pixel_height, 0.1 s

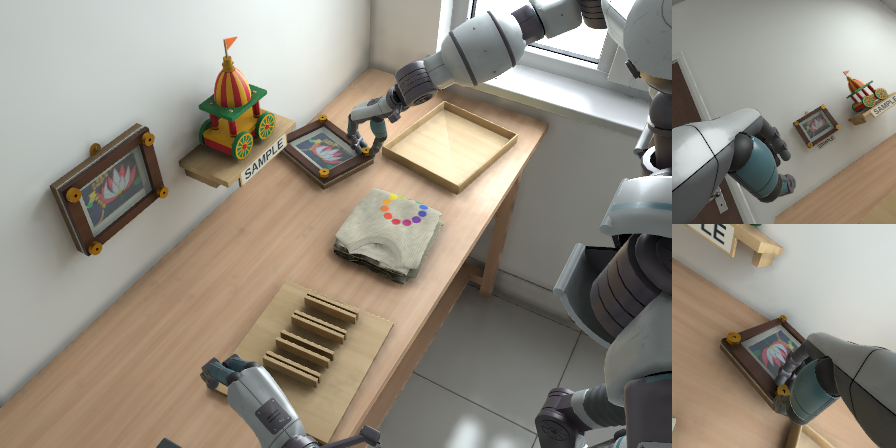R 69 1059 1347, 0 100 -1, -84 1 54, 15, tips 23 41 152, 34 76 154, 8 76 154. L -171 865 517, -56 64 53, 46 77 -44, 24, tips 21 -35 153, 30 -80 155, 6 -80 155. Base. Camera 1112, -1 71 71, 100 1 0

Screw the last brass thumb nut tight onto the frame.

R366147052501544499485t499513496i499494498m500495498 L229388247500500500499t500500500m500500500 B500500500
